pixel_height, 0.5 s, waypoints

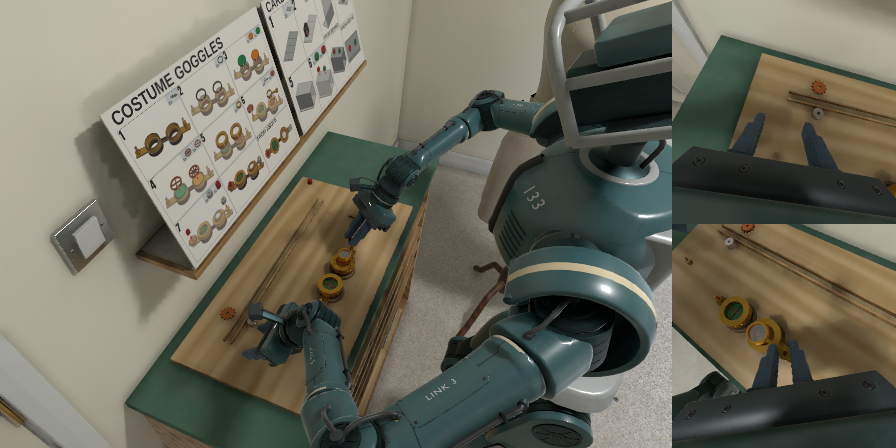R 39 830 769, -54 81 -23, -42 -2 91, 17. L -161 830 482, -63 73 25, 36 -1 93, 52. Base. Camera 911, 0 71 70, 100 0 0

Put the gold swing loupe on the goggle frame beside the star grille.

R350240069500500500494 L256340081500500500500 B500500500
